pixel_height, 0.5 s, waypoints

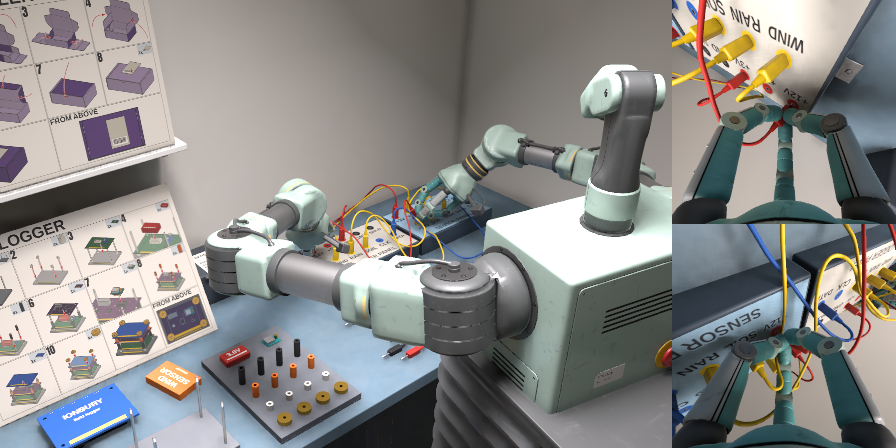R 200 842 1548, -69 73 0, -73 -69 -2, 0, tips 0 -1 145, 10 3 146, -9 6 146. L -51 837 1413, 5 75 66, -9 66 -74, 5, tips 0 8 144, 11 -4 145, -11 -4 145. Base. Camera 910, 0 49 87, 100 0 0

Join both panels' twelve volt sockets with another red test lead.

R421214068500500500524t500482502i506506500m490506501 L311243070499500500495t500499500i480503489m519505489
